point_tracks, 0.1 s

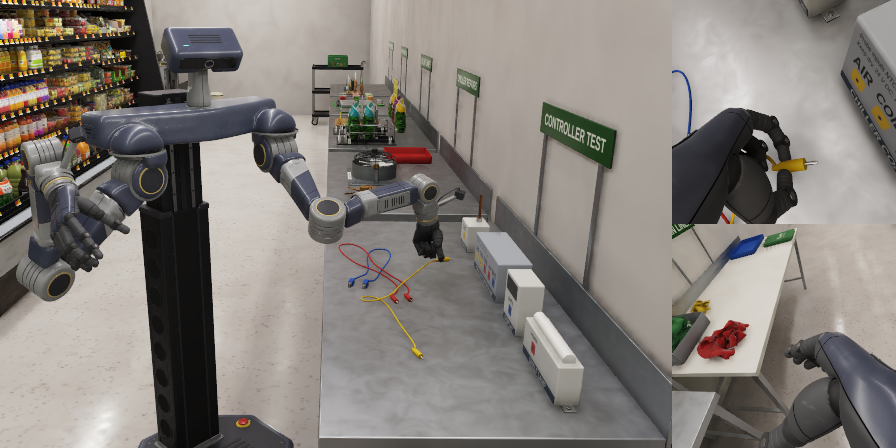R -408 32 1181, 77 62 16, -13 39 -91, 96, tips 15 -12 123, 21 106 124, 4 106 125, -13 107 122, -28 104 102. L 297 113 1857, 26 96 -10, 7 -12 -99, 0, tips 16 -35 106, 23 -55 108, 6 -45 62, -10 -43 55, -22 -42 51. Base. Camera 706, 1 -95 -30
0: (53.2, 199.6, 1.162)
1: (122.6, 228.1, 1.234)
2: (94.0, 255.0, 1.128)
3: (0.015, -0.012, 0.123)
4: (0.021, 0.106, 0.124)
5: (0.004, 0.106, 0.125)
6: (-0.013, 0.107, 0.122)
7: (-0.028, 0.104, 0.102)
10: (428.0, 222.1, 1.869)
11: (440.5, 262.4, 1.847)
12: (438.9, 262.9, 1.867)
13: (0.016, -0.035, 0.106)
14: (0.023, -0.055, 0.108)
15: (0.006, -0.045, 0.062)
16: (-0.010, -0.043, 0.055)
17: (-0.022, -0.042, 0.051)
base: (0.000, 0.000, 0.000)

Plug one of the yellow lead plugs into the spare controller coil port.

0: (53.6, 199.6, 1.162)
1: (122.9, 228.1, 1.234)
2: (94.3, 255.0, 1.128)
10: (435.4, 224.5, 1.880)
11: (448.4, 264.4, 1.859)
12: (446.5, 264.9, 1.878)
13: (0.021, -0.050, 0.097)
14: (0.022, -0.042, 0.099)
15: (0.006, -0.045, 0.063)
17: (-0.022, -0.042, 0.050)
